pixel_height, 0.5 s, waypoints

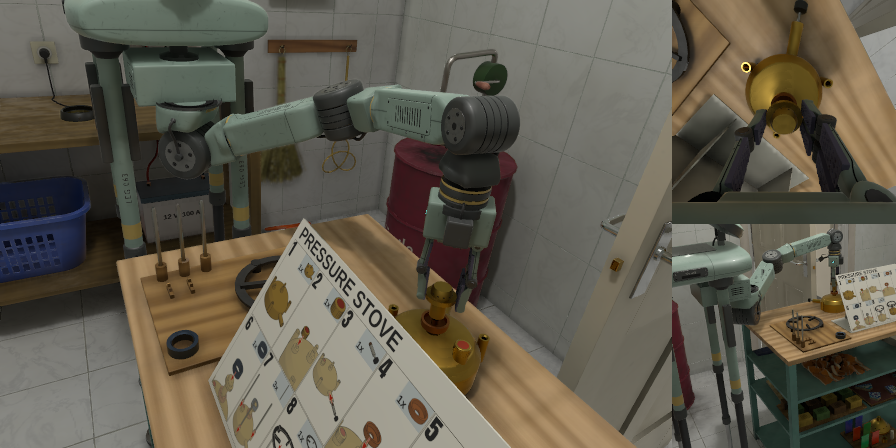R 184 404 549, 0 100 0, 97 0 -23, 43. Base. Camera 563, 4 49 87, 100 -7 0

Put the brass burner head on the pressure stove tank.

R441289157500610500491 B500500500
